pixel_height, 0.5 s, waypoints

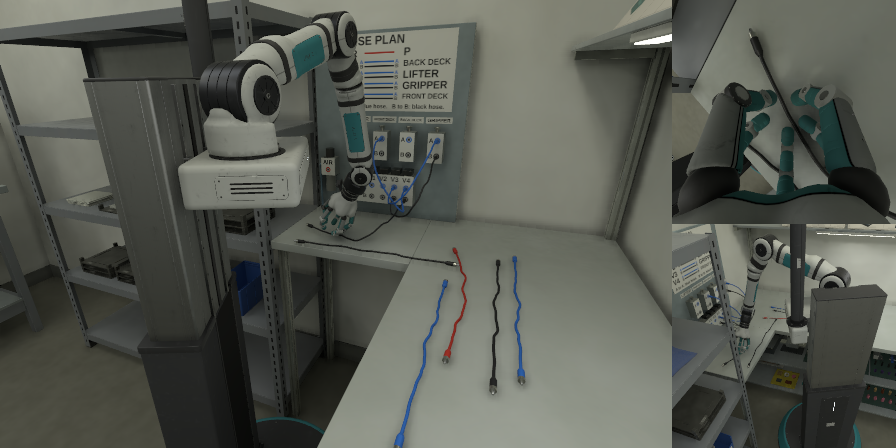R -29 495 1221, -42 85 33, 66 53 -53, 42, tips 0 -27 147, 26 -8 147, 15 24 145, -14 28 145, -26 -9 147. Base. Camera 530, -1 37 93, 100 2 0

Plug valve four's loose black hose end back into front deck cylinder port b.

R334214079494499495497t500501500i499500500m501497502r498494502l501500500 B500500500
